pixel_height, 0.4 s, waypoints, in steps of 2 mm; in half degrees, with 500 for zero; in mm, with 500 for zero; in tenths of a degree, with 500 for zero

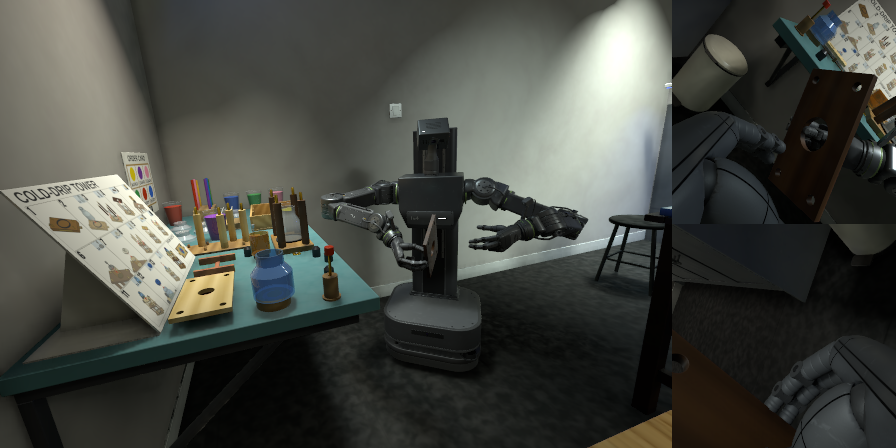R 235 330 837, 86 14 -49, -46 64 -62, 23, tips 12 14 104, 20 50 105, 5 51 106, -9 36 47, -18 35 43. L 411 285 899, -79 10 61, 57 -27 78, 81, tips 13 11 103, 20 -89 104, 5 -90 105, -8 -34 55, -18 -33 50. Base. Camera 1032, -2 24 97, 100 7 0

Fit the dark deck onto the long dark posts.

R424259351500500500485t505525494i498488496m499488495r500500500l500500500 L454236376542495500500t500500500r500500500l500500500 B500500500
